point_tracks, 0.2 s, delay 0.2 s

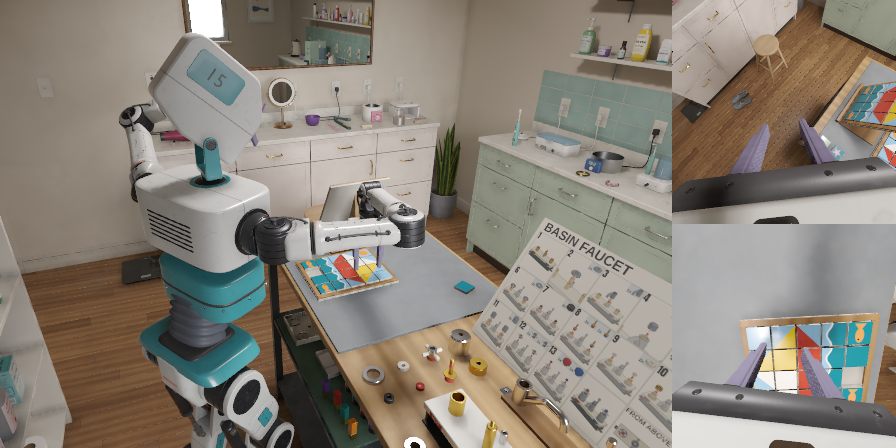R 102 132 1489, -1 88 47, -98 8 -18, 64. L -324 -305 1671, 17 57 80, 93 17 -32, 55. Base. Camera 850, 1 -89 -45
0: (368.1, 231.3, 1.433)
1: (378.9, 262.3, 1.496)
2: (353.8, 264.8, 1.481)
10: (234.7, 114.6, 1.575)
11: (255.2, 140.7, 1.659)
12: (237.3, 138.4, 1.683)
base: (0.000, 0.000, 0.000)

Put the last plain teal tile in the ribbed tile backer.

0: (407.1, 234.9, 1.408)
1: (417.6, 267.9, 1.463)
2: (391.2, 264.9, 1.478)
